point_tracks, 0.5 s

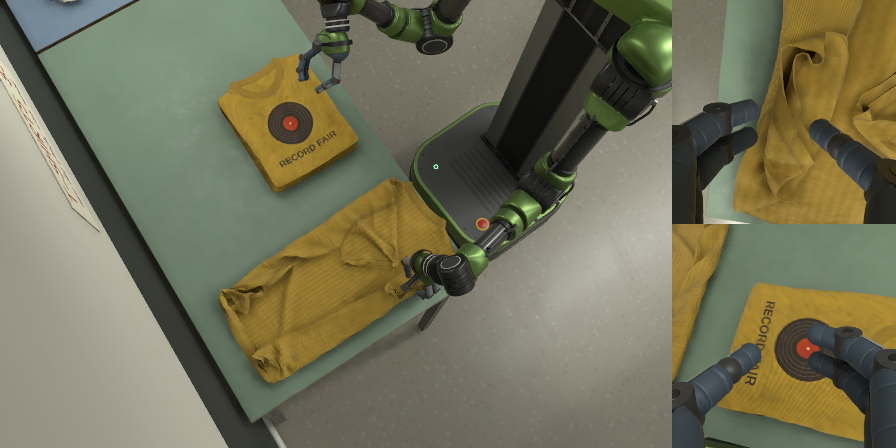R -60 -363 1854, -48 71 51, -74 -64 21, 34, tips 0 -26 145, 12 25 146, -12 25 146. L 209 151 1895, -10 38 92, -63 -74 24, 38, tips 0 28 146, 12 -27 147, -12 -27 147. Base. Camera 2715, -1 -29 -96
0: (333.8, 41.1, 1.793)
1: (319.2, 87.1, 1.848)
2: (303.7, 74.4, 1.859)
3: (0.000, -0.026, 0.145)
4: (0.012, 0.025, 0.146)
5: (-0.012, 0.025, 0.146)
10: (425.0, 265.9, 1.785)
11: (407.8, 272.6, 1.902)
12: (422.4, 289.3, 1.888)
13: (0.000, 0.028, 0.146)
14: (0.012, -0.027, 0.147)
15: (-0.012, -0.027, 0.147)
base: (0.000, 0.000, 0.000)

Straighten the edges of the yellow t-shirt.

0: (333.8, 41.0, 1.793)
1: (319.2, 87.0, 1.848)
2: (303.7, 74.3, 1.860)
4: (0.012, 0.025, 0.147)
5: (-0.012, 0.025, 0.147)
10: (423.9, 268.6, 1.804)
11: (407.1, 275.1, 1.922)
12: (421.7, 291.6, 1.908)
